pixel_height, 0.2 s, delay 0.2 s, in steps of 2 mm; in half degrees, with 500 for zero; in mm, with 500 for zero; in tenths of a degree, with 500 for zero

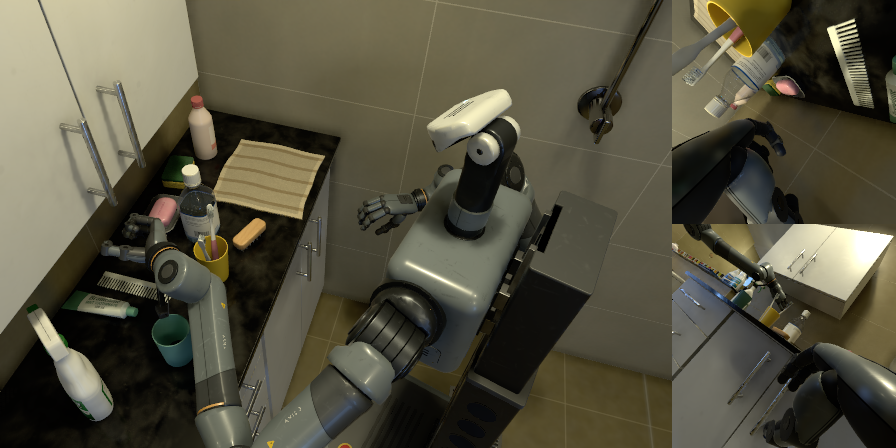R 153 1132 967, -65 74 -17, -71 -67 -20, 49, tips 17 14 123, 27 79 125, 6 80 125, -16 80 121. L -400 841 678, -97 0 24, -22 -36 -91, 31, tips 18 -14 109, 27 -79 111, 6 -44 75, -13 -40 67. Base. Camera 1893, 4 76 65, 100 -5 0

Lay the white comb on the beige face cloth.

R371226381500500500501t500500500i500500500r500500500 L111258488505485439501t500500500i500500500m500499499r500500500
